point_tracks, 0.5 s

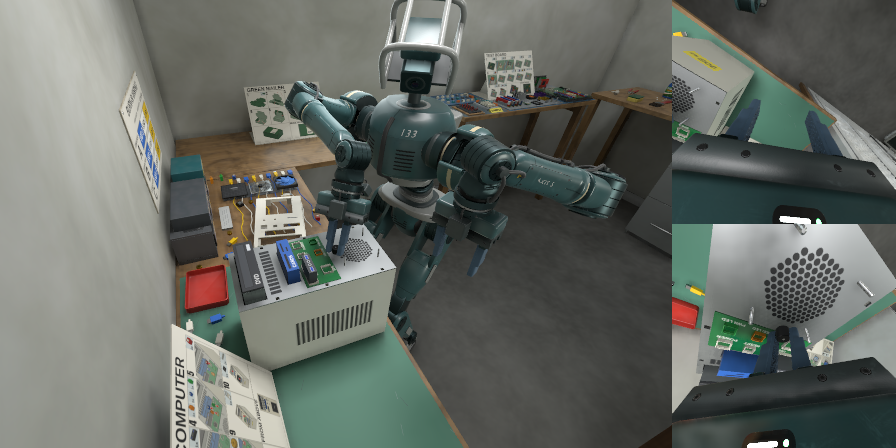R -2 55 744, -18 95 25, 92 25 -31, 17. L 229 67 635, -2 79 61, 69 45 -56, 64. Base. Camera 759, 2 -80 -60
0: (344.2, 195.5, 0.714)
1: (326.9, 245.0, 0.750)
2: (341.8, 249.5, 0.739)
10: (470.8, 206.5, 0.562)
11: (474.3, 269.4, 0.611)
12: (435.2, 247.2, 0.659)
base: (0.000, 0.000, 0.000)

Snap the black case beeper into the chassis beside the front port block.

0: (344.4, 198.5, 0.720)
1: (328.9, 248.0, 0.754)
2: (340.3, 251.5, 0.745)
10: (470.7, 206.6, 0.562)
11: (474.2, 269.5, 0.611)
12: (435.1, 247.3, 0.659)
